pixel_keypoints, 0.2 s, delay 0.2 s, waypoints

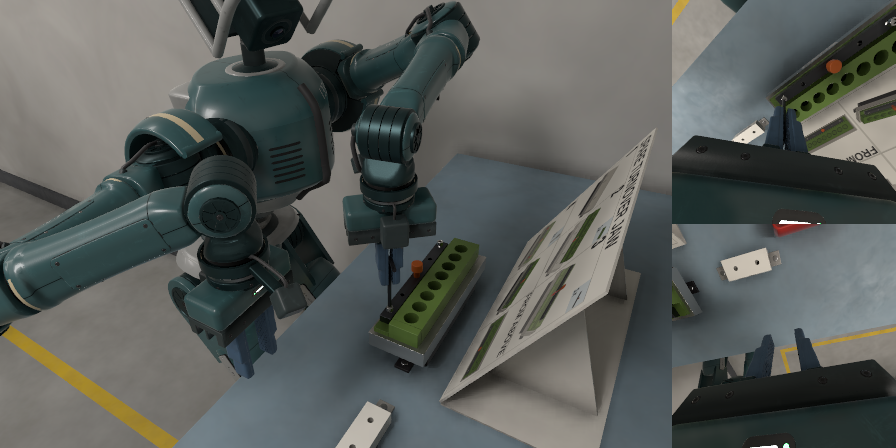R -92 149 572, 6 83 55, -55 49 -68, 30. L 73 69 687, 7 82 56, 99 -12 6, 5. Base. Camera 586, -6 -83 -55

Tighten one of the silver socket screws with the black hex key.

R402570499 L551463501555567510548580492 B500500500
